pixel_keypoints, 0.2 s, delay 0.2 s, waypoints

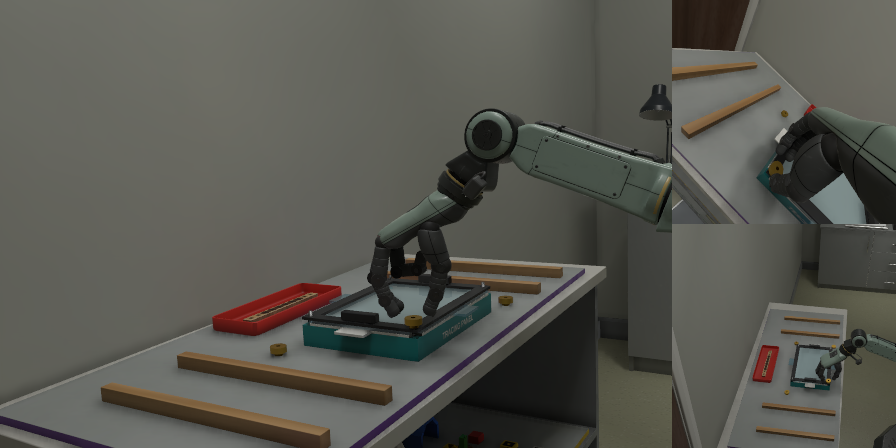R 108 113 1069, 6 99 15, -93 0 38, 31, tips 19 31 148, 30 82 150, 8 81 150, -13 49 80. Base. Camera 370, -6 -99 -15

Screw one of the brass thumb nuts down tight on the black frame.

R570493500591616507558618493t500501499i500499499m500501500r500500500 B500500500
